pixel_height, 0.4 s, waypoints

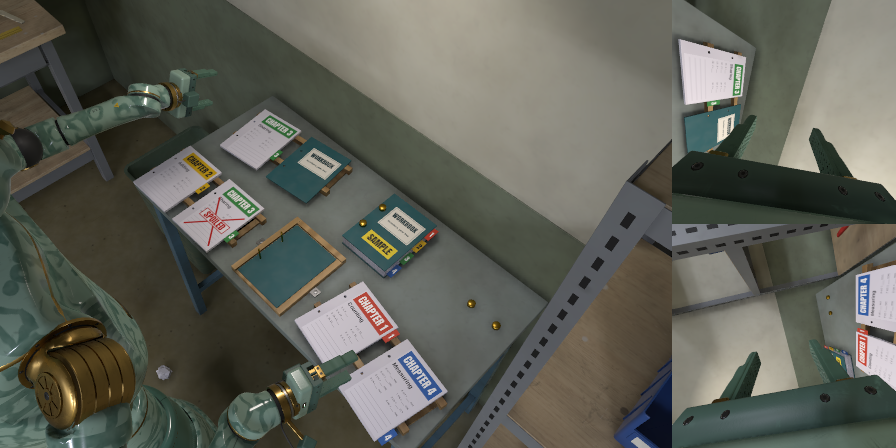R 27 1029 419, 84 16 52, -13 99 -10, 68. L -326 1020 1185, 57 41 71, 26 -91 33, 74. Base. Camera 1353, 1 81 59, 100 -1 0

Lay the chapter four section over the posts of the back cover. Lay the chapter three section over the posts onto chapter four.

R345387222 L215116230 B500500500
